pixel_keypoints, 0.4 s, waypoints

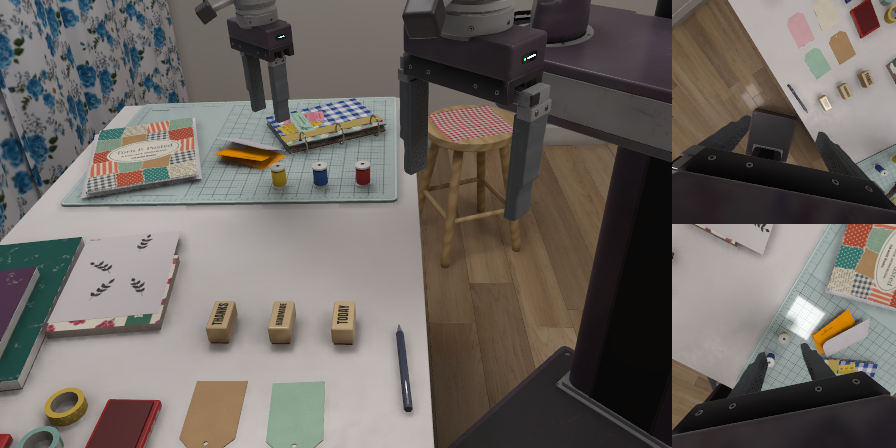R -111 -193 1019, 7 83 55, -65 -39 66, 57. L 120 -41 573, 7 83 55, -65 -39 66, 110. Camera 554, -6 -83 -55

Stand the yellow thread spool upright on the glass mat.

done
